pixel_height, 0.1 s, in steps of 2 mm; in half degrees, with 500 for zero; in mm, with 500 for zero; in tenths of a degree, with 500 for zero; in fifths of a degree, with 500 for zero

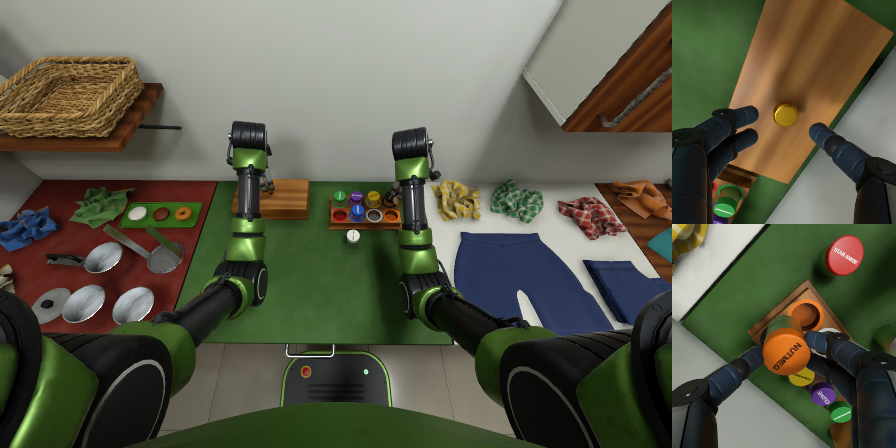R 213 618 525, 0 100 1, -59 1 -81, 33, tips 0 -25 145, 12 25 146, -12 25 146. L -231 626 568, 0 100 0, -35 0 94, 45, tips 0 32 145, 12 -31 146, -12 -31 147. Base. Head 0 57. Camera 1565, 0 84 54, 100 0 0

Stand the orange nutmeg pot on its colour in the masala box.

R396196467499504500485t500512497i500490497m500489497 L265179469500500500501t500500500i500500500m500500500
